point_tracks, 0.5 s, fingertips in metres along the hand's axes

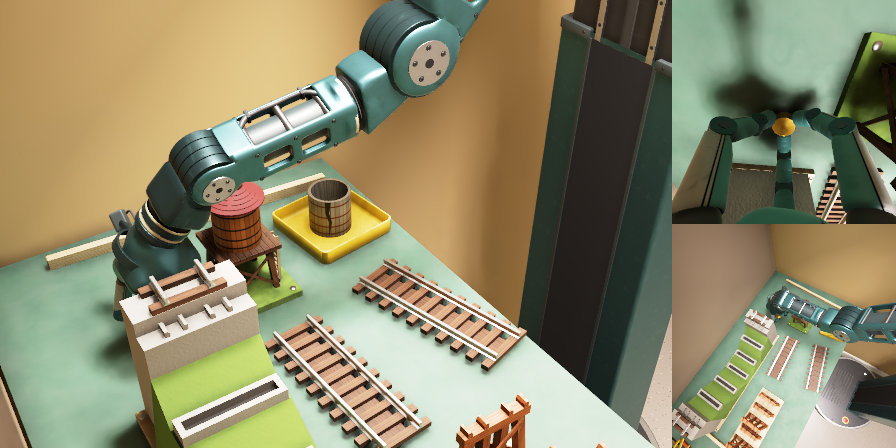R -204 133 1018, 3 80 60, 99 -11 10, 22, tips 0 -20 152, 17 10 151, -16 9 152. Base. Camera 726, -2 -80 -60
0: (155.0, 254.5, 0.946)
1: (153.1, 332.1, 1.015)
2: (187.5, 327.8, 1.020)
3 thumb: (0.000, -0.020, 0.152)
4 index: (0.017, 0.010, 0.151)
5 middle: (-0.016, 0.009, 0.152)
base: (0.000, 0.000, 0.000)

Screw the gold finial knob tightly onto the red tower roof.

0: (144.2, 190.2, 0.896)
1: (149.5, 275.7, 0.966)
2: (172.5, 273.1, 0.969)
3 thumb: (0.000, -0.007, 0.146)
4 index: (0.003, 0.001, 0.144)
5 middle: (0.000, 0.000, 0.143)
